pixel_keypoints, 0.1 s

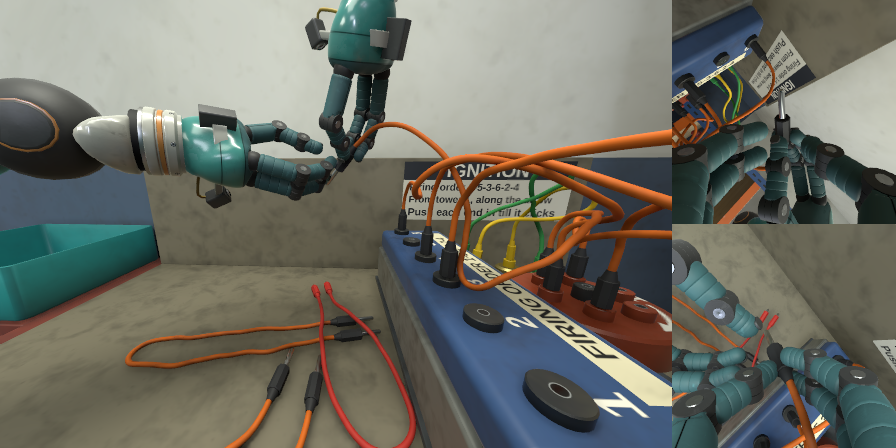R 19 -104 306, -9 78 62, 62 -44 65, 2, tips 0 -13 144, 12 5 146, -12 7 147. L -25 -87 296, 85 -7 52, -36 -80 49, 27, tips 0 23 146, 12 -21 146, -12 -21 147. Base. Head -4 13. Camera 1070, 0 -97 -23

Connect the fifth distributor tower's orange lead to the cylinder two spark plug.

R528214499509387504516383495t500520490i500489495m500474484 L371384492471387492481418497t500498500i500501500m500502500 B500500500
